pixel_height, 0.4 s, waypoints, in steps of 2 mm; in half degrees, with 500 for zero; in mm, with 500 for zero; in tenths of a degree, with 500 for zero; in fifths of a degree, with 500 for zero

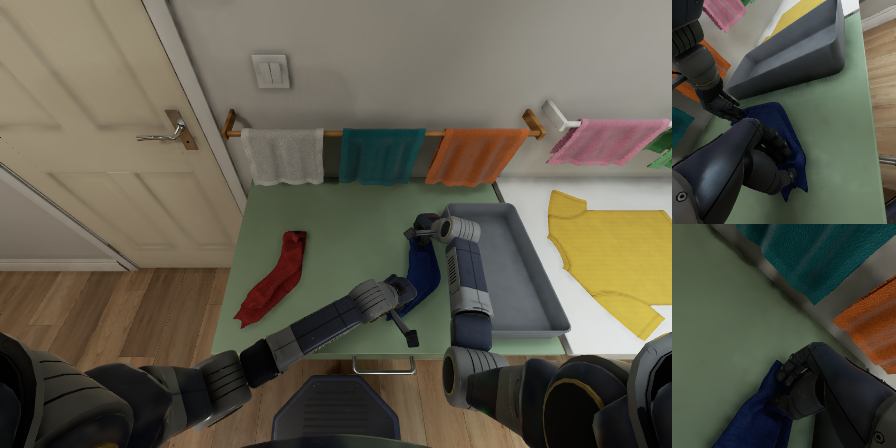R 261 739 457, 0 100 -1, -5 1 100, 17, tips 15 29 125, 21 61 125, 4 62 125, -13 62 122, -27 64 109. L 165 739 243, 1 100 0, -79 1 -62, 16, tips 15 -31 125, 21 -62 125, 4 -62 125, -12 -62 122, -28 -64 109. Base. Head 0 55. Camera 1559, 0 82 57, 100 0 0

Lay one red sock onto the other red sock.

R418236410497500499511t500494499i500505500m500506500r500506500l500506500 L395306409501500498509t500505500i500495500m500494500r500494500l500494500 B500500500
